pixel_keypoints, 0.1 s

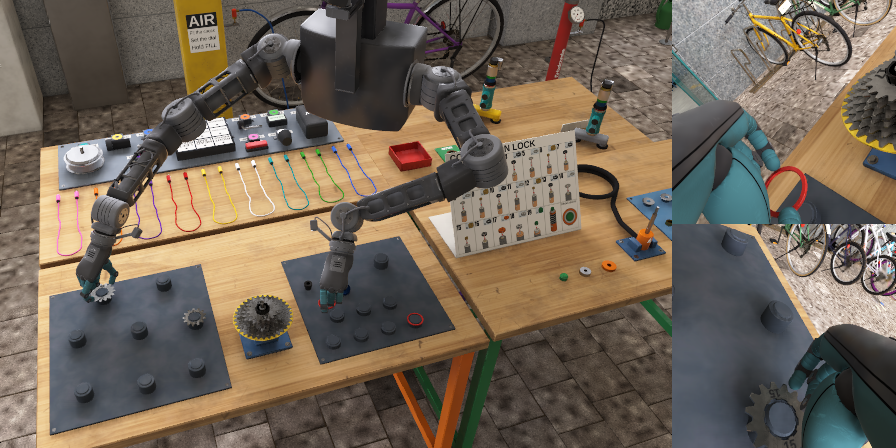R -622 180 1725, -2 76 65, -47 56 -68, 38, tips 15 10 114, 15 83 114, 6 44 74, -10 40 66. L -22 200 1603, -9 83 55, 16 -53 83, 23, tips 17 -20 107, 17 -72 108, 6 -44 63, -10 -43 56. Base. Camera 1303, 2 -76 -65

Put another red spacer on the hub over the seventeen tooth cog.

R257550500276588502258611498t499500500i500500500m500500500r500500500 L474551491470607485467616492t500495499i501506498m500500500r500500500 B500500500
